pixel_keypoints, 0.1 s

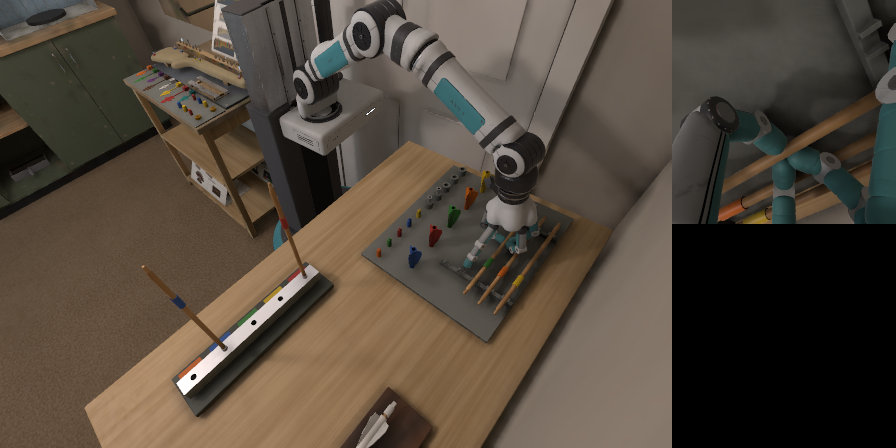R 409 48 819, 24 71 66, 68 36 -64, 5, tips 0 -11 131, 108 -35 133, 6 9 132, -6 9 131, -110 -36 131. Base. Camera 718, -11 -64 -76

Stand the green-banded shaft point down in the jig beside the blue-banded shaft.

R674469495665524493672528498t500515487i494502505m492489488r508489489l506502505 B500500500
